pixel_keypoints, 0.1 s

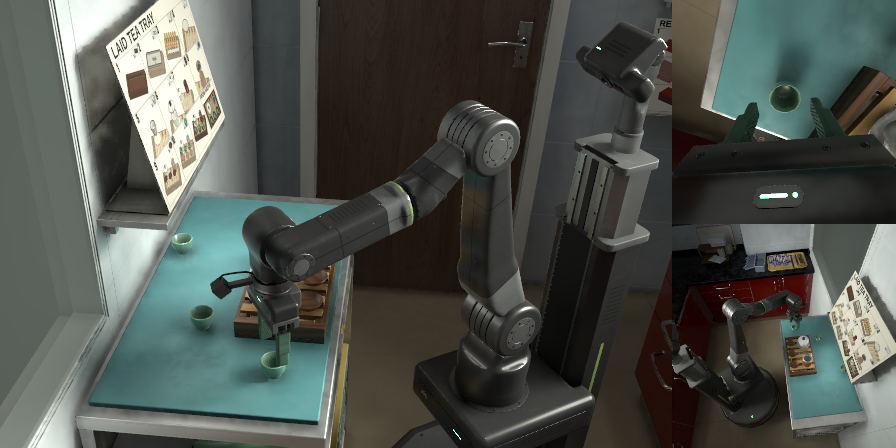R -107 208 1278, -3 85 52, -45 -48 76, 66. Base. Camera 927, 2 -85 -52

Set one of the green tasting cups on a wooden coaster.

R435601503446706503427662503
